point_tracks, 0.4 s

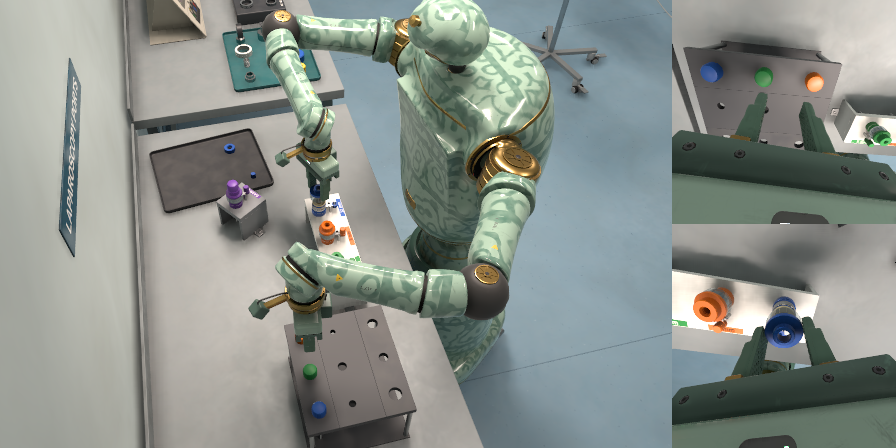R -42 -84 1493, 1 65 76, -59 -61 53, 42. L -52 209 1163, 1 65 76, -11 -76 65, 40. Base. Camera 1254, 0 -65 -76
0: (316.0, 152.0, 1.402)
1: (324.9, 196.0, 1.477)
2: (310.2, 180.9, 1.510)
10: (304.8, 298.6, 1.072)
11: (306.2, 320.3, 1.183)
12: (308.7, 348.0, 1.144)
base: (0.000, 0.000, 0.000)

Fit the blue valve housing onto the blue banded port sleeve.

0: (315.8, 158.3, 1.416)
1: (323.3, 200.2, 1.494)
2: (311.4, 187.9, 1.521)
10: (304.8, 298.6, 1.072)
11: (306.2, 320.4, 1.183)
12: (308.7, 348.0, 1.144)
